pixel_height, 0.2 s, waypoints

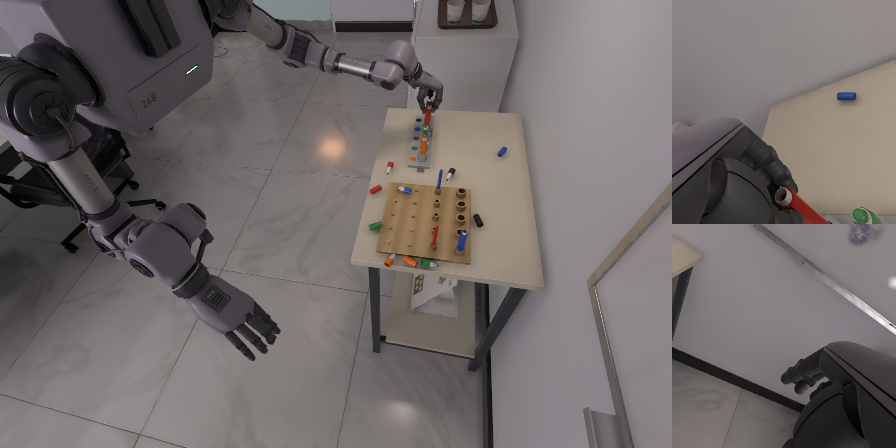R -236 641 296, 0 100 0, 88 0 -47, 96, tips 15 -12 123, 26 105 124, 5 106 125, -16 106 122, -40 102 103. L 239 712 1059, 0 100 0, -96 0 -29, 8, tips 15 -34 124, 22 -60 125, 5 -55 124, -12 -43 56, -28 -40 51. Base. Camera 849, -8 77 63, 100 10 0

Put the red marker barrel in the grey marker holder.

R247321208500500500500 L427109132501500500492t502488496i499509497m500503499r500500500l500500500 B500500500
